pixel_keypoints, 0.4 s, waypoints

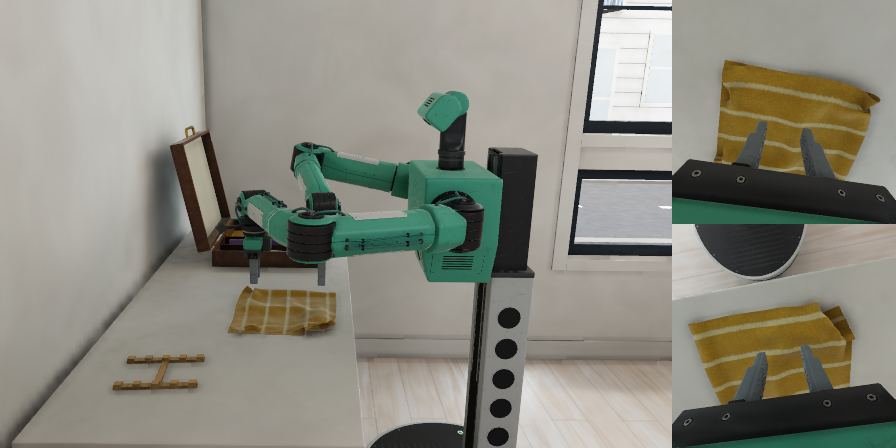R -40 152 1675, -2 97 24, 1 24 -97, 41. L -225 145 1668, -2 97 25, -2 -25 97, 41. Base. Camera 686, 2 -97 -25

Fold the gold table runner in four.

R496553502495608500496619505 L418514500 B500500500
